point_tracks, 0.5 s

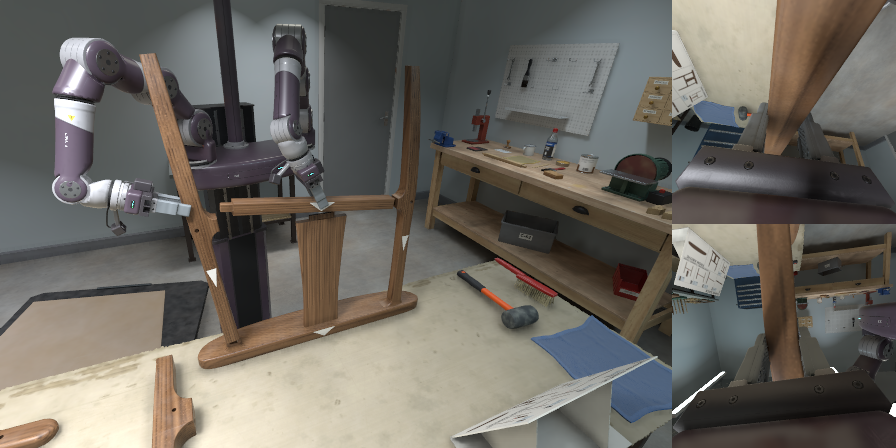R -372 -41 854, 87 16 46, -39 -33 86, 39. L -47 -68 999, 35 75 56, -41 -41 81, 40. Base. Camera 1588, 3 -90 -43
0: (127.9, 196.5, 0.799)
1: (184.0, 209.8, 0.829)
2: (183.6, 202.8, 0.880)
10: (301.7, 164.2, 0.933)
11: (314.8, 195.9, 1.024)
12: (322.5, 203.3, 0.975)
base: (0.000, 0.000, 0.000)

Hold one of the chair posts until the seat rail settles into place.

0: (127.5, 196.0, 0.798)
1: (183.7, 208.5, 0.833)
2: (183.3, 202.7, 0.875)
10: (303.5, 165.0, 0.936)
11: (317.2, 197.0, 1.023)
12: (323.6, 203.2, 0.983)
